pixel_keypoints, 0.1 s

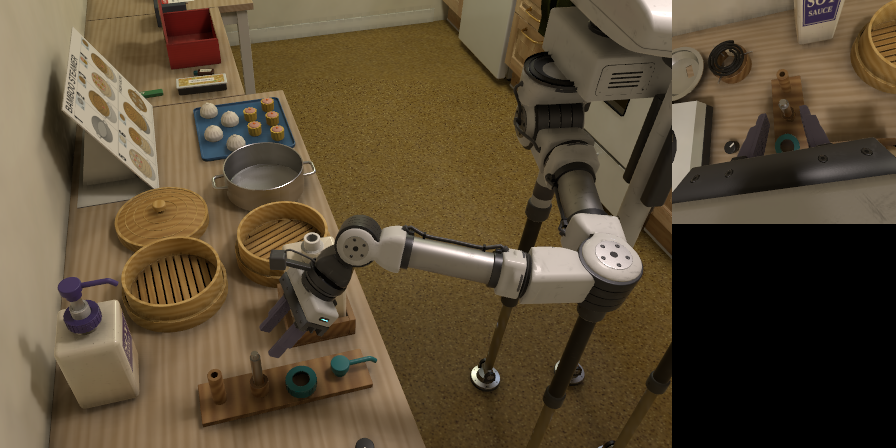R -102 184 992, -61 71 34, -35 -63 70, 44. Base. Camera 1745, 0 -74 -67

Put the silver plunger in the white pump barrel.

R480598502442694502431650502
